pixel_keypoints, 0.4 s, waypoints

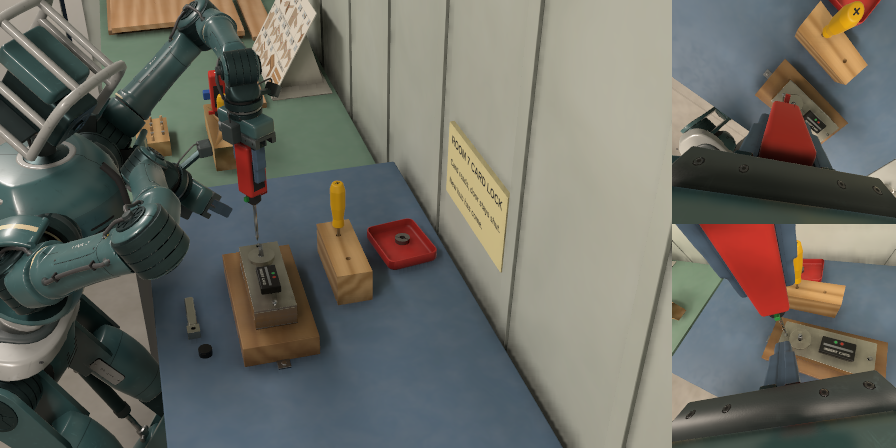R -209 -26 1642, 54 32 78, 68 39 -63, 0. L -159 -100 1654, 4 83 56, 68 39 -63, 42. Base. Camera 1932, -2 -83 -55

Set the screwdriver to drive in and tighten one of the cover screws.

R344444500383473501392481499 L411344506425437507408422503 B499500500
